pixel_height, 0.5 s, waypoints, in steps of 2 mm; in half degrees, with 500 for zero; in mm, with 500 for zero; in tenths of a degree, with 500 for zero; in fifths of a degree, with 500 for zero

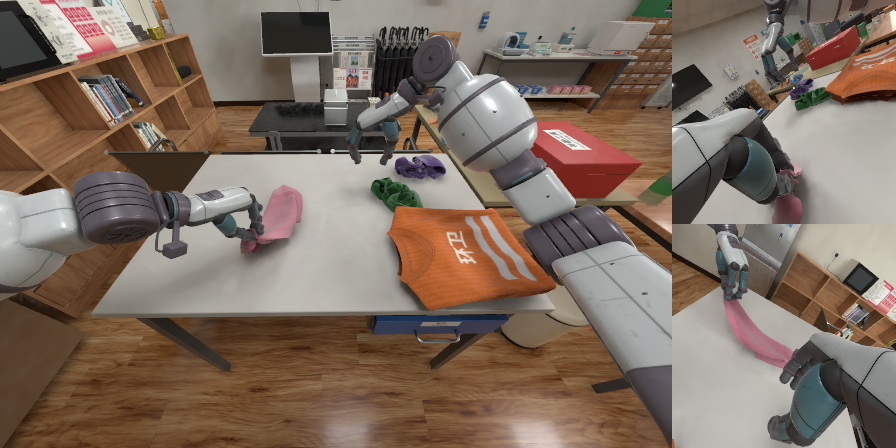R 99 328 582, 0 100 0, -98 0 18, 52, tips 21 22 153, 29 94 154, 6 95 155. L -200 403 368, 15 97 21, -55 26 -79, 1, tips 19 -44 154, 29 -65 156, 6 -66 153. Base. Head 0 46. Camera 1354, 0 72 70, 100 0 0

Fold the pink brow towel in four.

R363159510500513500492t500504500i500499501m500496500 L247228476498505502499t505469488i500523490m500507497 B500500500
